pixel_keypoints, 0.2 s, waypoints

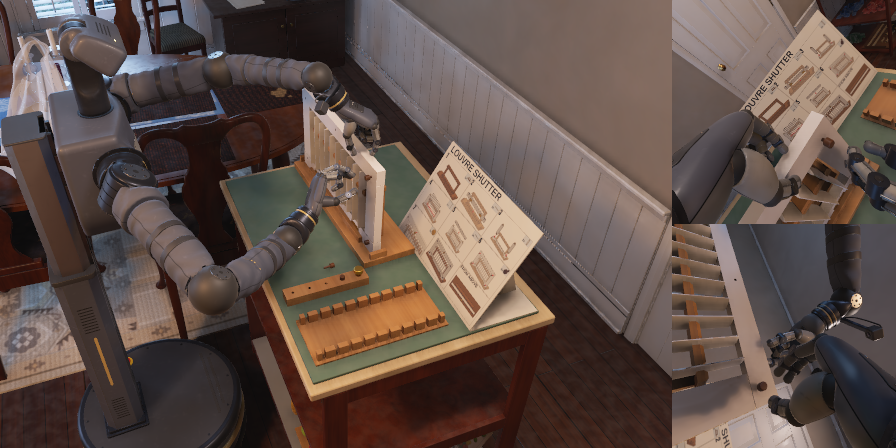R 36 -99 1581, 93 -21 31, -24 -97 8, 23, tips 15 28 125, 24 66 126, 6 66 126, -10 40 66, -21 39 59. L 69 -184 1621, 5 78 62, -100 -1 10, 18, tips 15 -23 124, 15 -69 125, 6 -43 74, -10 -40 66, -22 -39 59. Base. Camera 1191, -1 -78 -63

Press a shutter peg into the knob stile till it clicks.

R472453502519454502514425502t500500499i500500500m501500500r500500500l501500500 L527338508518399508536400509t500500500i500496501m500500500r500500500l500500500
